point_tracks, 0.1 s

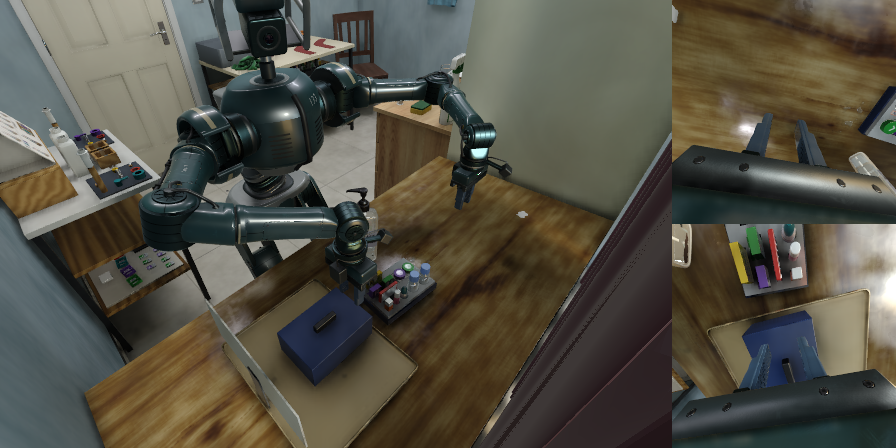R 35 155 767, 5 76 65, 66 46 -59, 38. L 370 -65 995, 4 75 66, -72 48 -50, 33. Base. Camera 744, -5 -76 -65
0: (349.2, 254.5, 0.690)
1: (341.6, 284.6, 0.785)
2: (359.5, 299.6, 0.750)
10: (470.8, 165.2, 0.916)
11: (456.8, 204.7, 0.982)
12: (466.6, 196.7, 1.008)
base: (0.000, 0.000, 0.000)

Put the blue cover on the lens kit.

0: (327.6, 266.8, 0.667)
1: (321.8, 296.7, 0.761)
2: (339.8, 312.3, 0.727)
10: (470.9, 165.2, 0.916)
11: (456.9, 204.7, 0.982)
12: (466.7, 196.7, 1.008)
